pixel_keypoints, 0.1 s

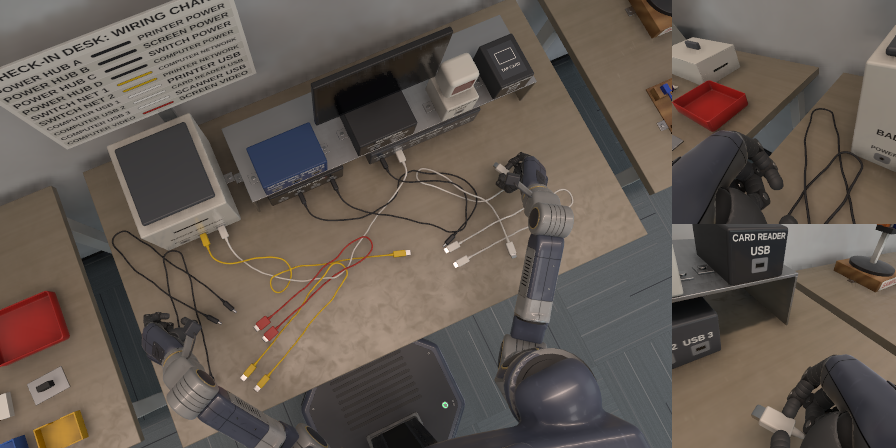R 398 -122 1240, -38 -6 92, 54 -82 17, 4, tips 19 34 107, 18 61 108, 7 45 63, -10 43 56, -22 42 51. L -337 197 1104, 10 -28 95, 98 21 -4, 13, tips 17 -27 107, 17 -67 108, 7 -43 74, -10 -40 66, -22 -39 59. Base. Camera 1996, 0 -19 -98

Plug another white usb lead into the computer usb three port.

R687412506652410508658404506t503526481i506474480m500500500r500500500l501499501 L317680500350639500333633500t500500500i499499500m500500500r500500500l500501500 B500500500
